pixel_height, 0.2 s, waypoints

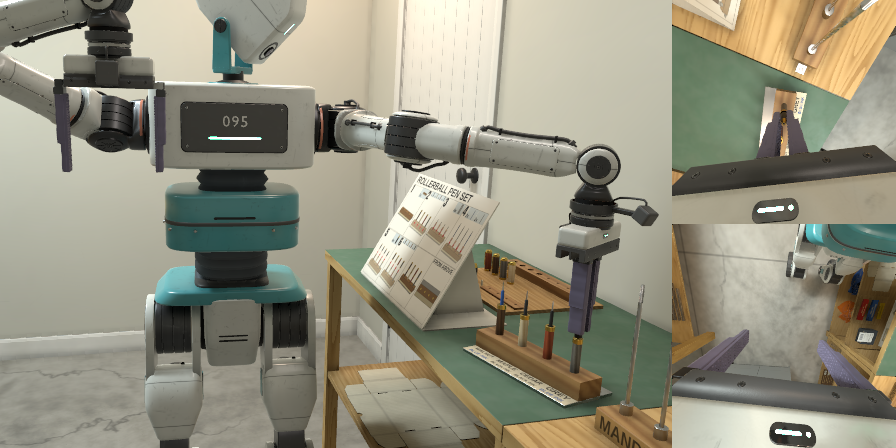R -347 135 1040, 0 100 0, 98 0 20, 128. L 405 366 1005, 0 100 0, -70 0 -71, 11. Base. Camera 486, 1 21 98, 100 -3 0

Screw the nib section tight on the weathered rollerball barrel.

R113163351 L579326115500546500489 B500500500
